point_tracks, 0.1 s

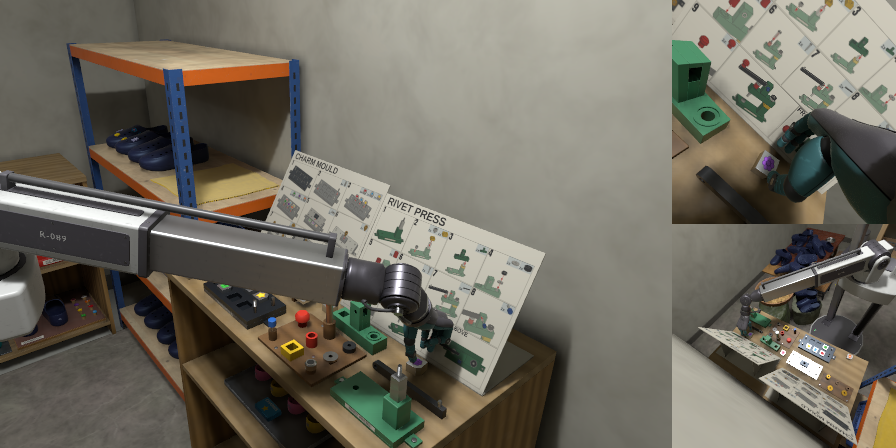R 171 256 1035, -1 91 41, 67 -29 69, 36, tips 15 22 122, 23 73 123, 6 73 123, -9 32 78, -18 32 70. Base. Camera 704, 1 -91 -40
0: (424.2, 298.7, 0.986)
1: (411.6, 355.7, 1.016)
2: (426.8, 342.9, 1.054)
3: (0.015, 0.022, 0.122)
4: (0.023, 0.073, 0.123)
5: (0.006, 0.073, 0.123)
6: (-0.009, 0.032, 0.078)
7: (-0.018, 0.032, 0.070)
base: (0.000, 0.000, 0.000)

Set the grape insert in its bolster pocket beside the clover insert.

0: (421.4, 305.9, 0.992)
1: (408.0, 363.2, 1.019)
2: (425.0, 348.7, 1.062)
3: (0.015, 0.019, 0.122)
4: (0.023, 0.077, 0.123)
5: (0.006, 0.077, 0.123)
7: (-0.018, 0.032, 0.071)
